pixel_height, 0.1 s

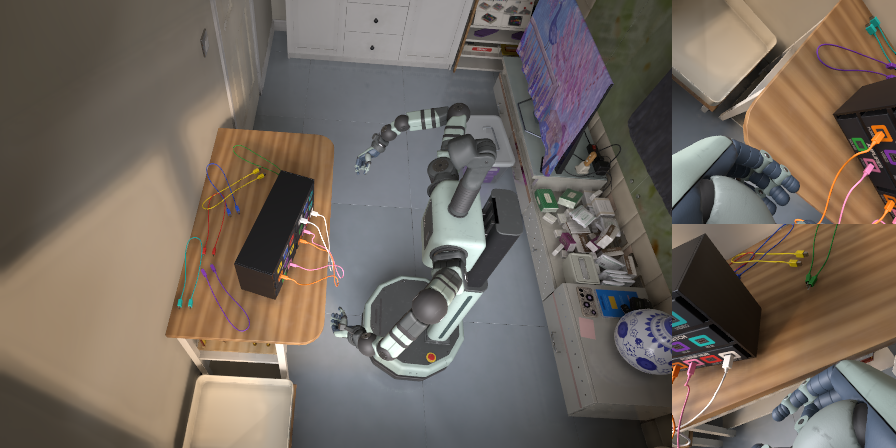R 191 1475 1239, -17 40 -90, -72 57 39, 13, tips 13 22 104, 13 58 105, 5 37 62, -8 34 55. L 84 1439 586, -20 19 96, 45 -86 26, 24, tips 12 -21 104, 18 -58 106, 3 -57 105, -10 -58 102. Base. Camera 1658, 5 83 55, 100 -5 0

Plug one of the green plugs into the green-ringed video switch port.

R361172184500500500499t500500500i499500500m500500500r500500500 L336313219500500500499t500500500i500500500m500500500r500500500 B503489509
